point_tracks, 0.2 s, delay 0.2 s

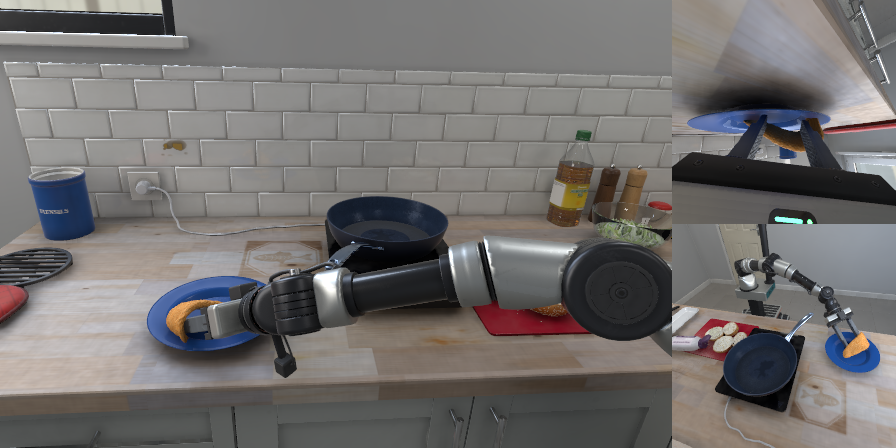R -227 170 759, -66 24 71, -72 7 -69, 62. Camera 487, 2 -92 -39
0: (240.5, 313.6, 0.673)
1: (226.9, 314.7, 0.787)
2: (183.9, 325.3, 0.731)

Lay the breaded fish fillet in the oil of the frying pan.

0: (240.7, 325.2, 0.679)
1: (230.3, 328.4, 0.796)
2: (179.8, 341.1, 0.728)
